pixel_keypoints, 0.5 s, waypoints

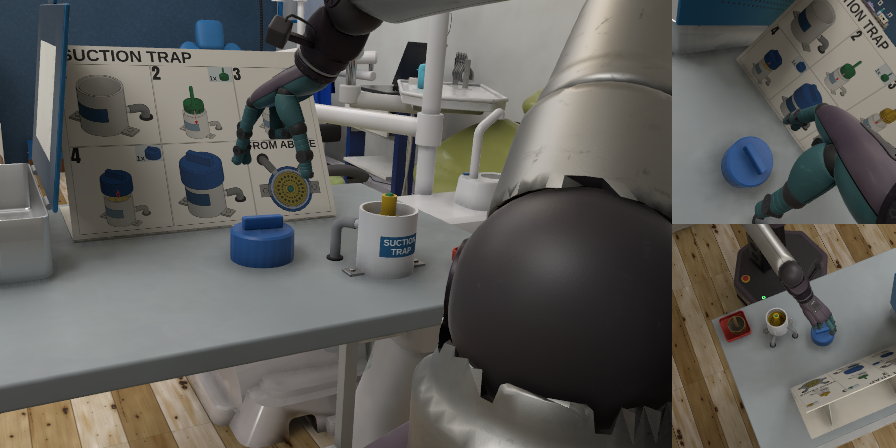R -84 -82 867, -5 96 29, -78 -22 59, 96, tips 15 -12 122, 24 106 124, 6 106 125, -10 40 66, -22 39 59. Camera 312, 5 -96 -29

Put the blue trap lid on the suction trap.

R428339523458483523396458521t500500500i500500500m500500500r500500500l500500500
